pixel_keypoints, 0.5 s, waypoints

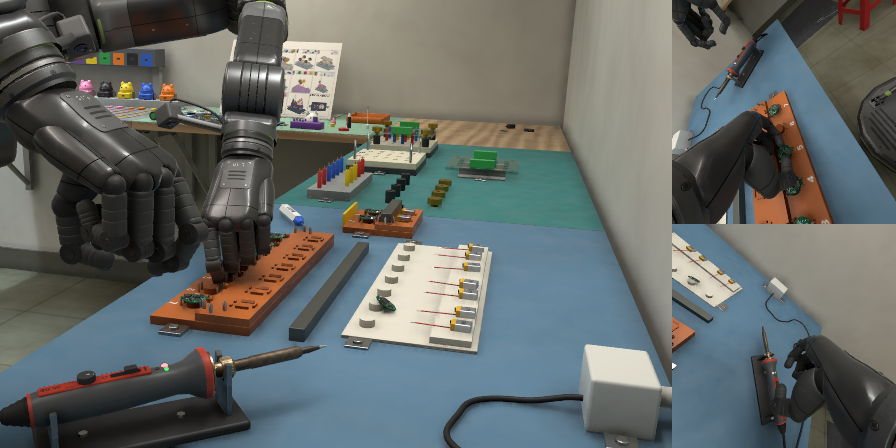R -150 39 536, -3 97 24, 97 8 -22, 15, tips 17 26 107, 18 68 108, 6 43 74, -10 40 66, -22 39 60. L -125 62 851, 0 94 35, 10 -35 93, 9, tips 18 -29 107, 18 -63 108, 7 -44 66, -10 -42 58, -22 -41 53. Base. Camera 1066, 3 -97 -25

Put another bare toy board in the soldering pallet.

R287332500270575501319583499t500500500i500500500m500500500r500500500l501500499 L387431500396570503389588498t500503500i499497499m500500500r500500500l500500500 B500500500
